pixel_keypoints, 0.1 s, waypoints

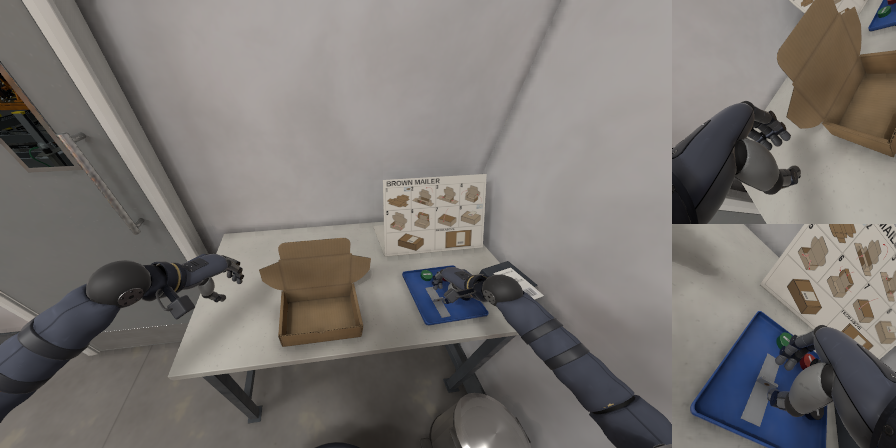R 335 218 708, -2 71 70, -16 -69 70, 33, tips 15 23 125, 24 70 126, 6 71 125, -10 40 66, -21 39 59. L -261 156 550, 8 66 74, -46 69 -57, 36, tips 15 -21 124, 21 -72 125, 4 -72 125, -12 -73 121, -27 -75 109. Base. Camera 1456, 0 -77 -64

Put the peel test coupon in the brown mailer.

R615579531603617538598603517t500511500i500488500m500490500r500500501l500500500 L368554500384610496402577503t500500500i500500500m500500499r500499501l500500500 B500500500
